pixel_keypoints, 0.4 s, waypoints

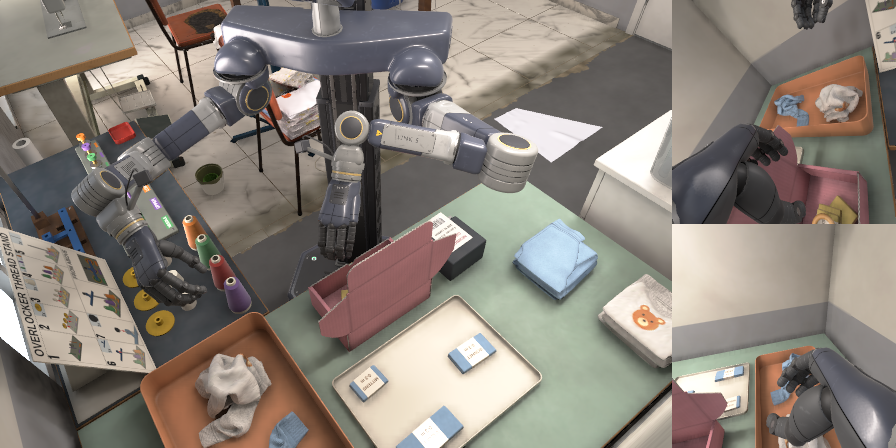R -253 102 918, 73 42 53, 10 71 -70, 36, tips 15 21 124, 21 72 126, 4 72 125, -12 73 122, -28 75 109. L -2 35 1051, 7 71 70, 31 -68 67, 61, tips 15 -8 124, 21 -85 126, 4 -85 125, -12 -85 122, -28 -87 109. Base. Camera 1077, -8 -65 -76

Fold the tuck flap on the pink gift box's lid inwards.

R302540501364562499362594503t500500500i500500500m500499500r500501500l500501500 L494458501503504499492540503t500500500i500500500m500500500r500500500l500500500 B469443597
